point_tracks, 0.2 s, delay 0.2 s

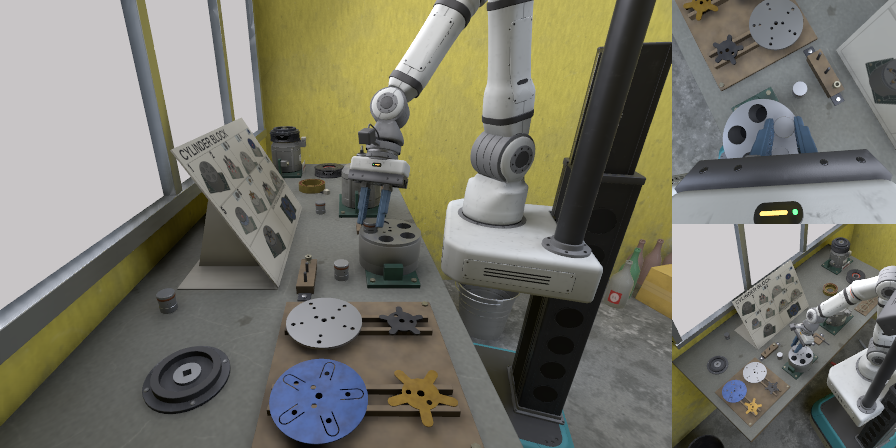R 70 -8 694, -17 98 0, -91 -16 39, 27. Base. Camera 369, -1 -92 -40
0: (380.3, 159.8, 0.694)
1: (381.3, 221.0, 0.685)
2: (358.8, 217.3, 0.703)
base: (0.000, 0.000, 0.000)

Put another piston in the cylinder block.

0: (380.1, 159.8, 0.694)
1: (384.0, 221.4, 0.682)
2: (355.9, 216.8, 0.705)
